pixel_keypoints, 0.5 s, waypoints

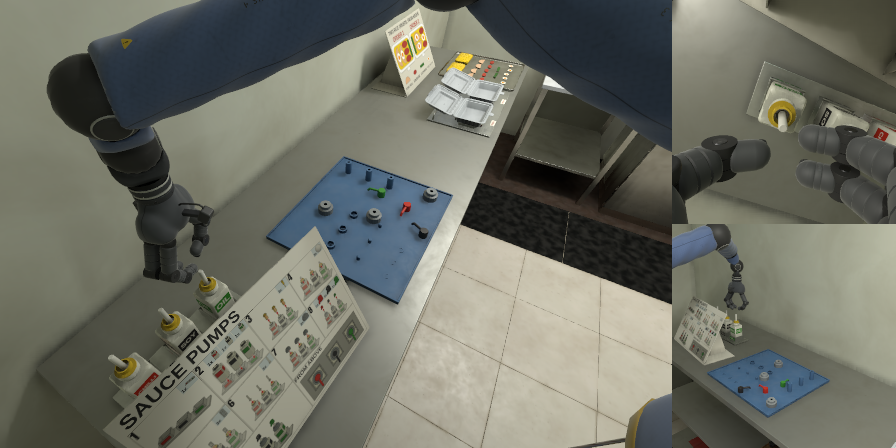R -285 75 631, 0 70 72, -22 70 -68, 20, tips 0 -22 159, 15 20 160, -15 21 160. Base. Camera 729, 1 -67 -74

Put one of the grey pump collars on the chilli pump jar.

R333491501369526532342587466t500463519i500541519m500540519 B500500500
